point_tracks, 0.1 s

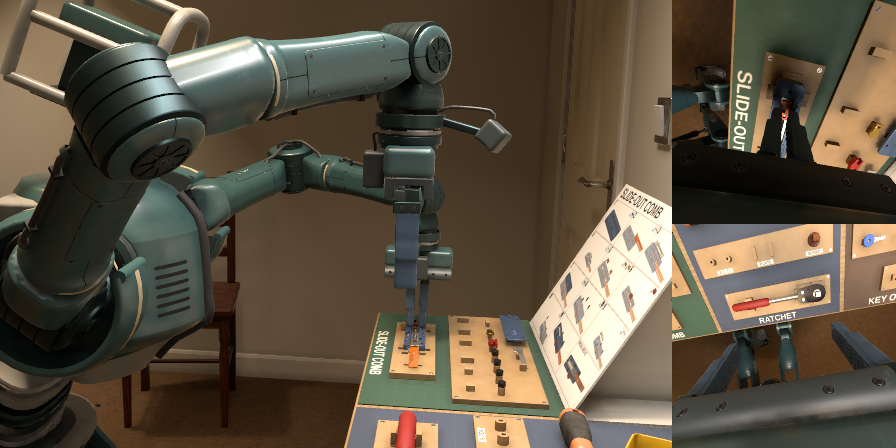R 71 39 821, -2 98 17, -8 17 -98, 110. L 137 159 1363, -2 98 18, 99 4 -12, 8. Base. Camera 432, 2 -98 -18
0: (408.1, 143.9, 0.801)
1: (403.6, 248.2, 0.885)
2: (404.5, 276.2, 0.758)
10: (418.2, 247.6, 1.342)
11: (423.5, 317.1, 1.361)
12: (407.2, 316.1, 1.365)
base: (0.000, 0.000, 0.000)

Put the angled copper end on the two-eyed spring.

10: (418.0, 249.7, 1.343)
11: (421.3, 319.2, 1.362)
12: (409.3, 318.5, 1.365)
